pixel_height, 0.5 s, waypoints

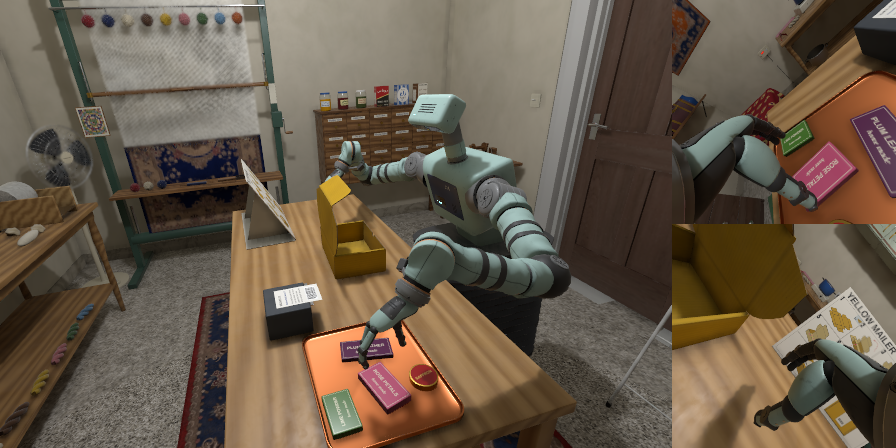R -37 440 1308, 0 100 -1, -89 -1 -46, 67, tips 12 0 104, 18 79 105, 4 80 105. L 61 475 498, -2 100 -1, 87 2 50, 79, tips 12 7 104, 18 -85 105, 3 -85 105. Base. Camera 576, -2 39 92, 100 6 0

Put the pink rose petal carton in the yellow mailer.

R332197136500500500501t500500500i500500500m500500500 L382384016500500500500t500500500i500500500m500500500 B500500500
